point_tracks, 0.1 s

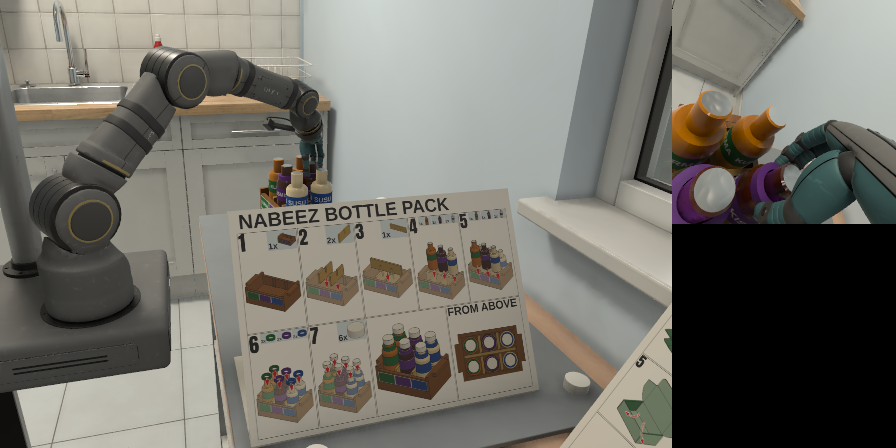R -60 -129 1299, -3 92 39, 32 -36 88, 35, tips 12 15 104, 18 62 105, 3 62 105. Base. Camera 540, 2 -92 -39
0: (310.7, 119.5, 1.252)
1: (305.8, 172.4, 1.275)
2: (314.0, 166.2, 1.323)
3: (0.012, 0.015, 0.104)
4: (0.018, 0.062, 0.105)
5: (0.003, 0.062, 0.105)
base: (0.000, 0.000, 0.000)

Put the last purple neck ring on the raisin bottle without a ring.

0: (310.8, 120.0, 1.252)
1: (306.9, 172.1, 1.281)
2: (313.0, 167.4, 1.317)
3: (0.013, 0.015, 0.104)
4: (0.018, 0.061, 0.105)
5: (0.003, 0.061, 0.105)
